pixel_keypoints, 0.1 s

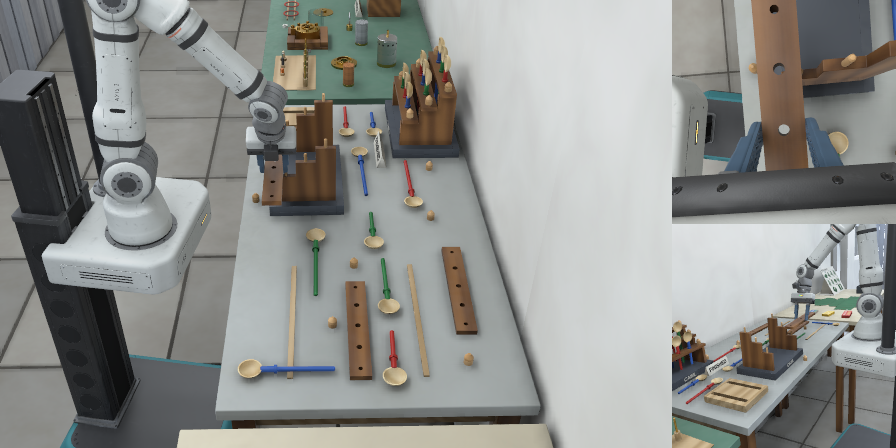R -148 -136 1745, -2 55 84, 100 -1 3, 44. Base. Camera 1969, 0 -80 -60

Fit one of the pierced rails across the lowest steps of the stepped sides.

R438347525430396524452396524 B500500500
